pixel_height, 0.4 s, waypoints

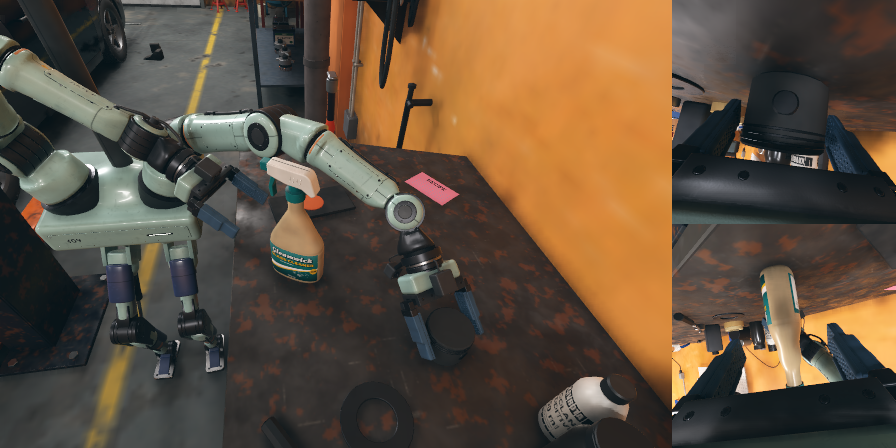R -144 440 485, 83 47 -32, 36 0 93, 94. L 222 522 284, 36 60 -71, 89 0 45, 94. Camera 559, 4 69 72, 100 -6 0

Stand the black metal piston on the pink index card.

R246211119 L450337039500500500478
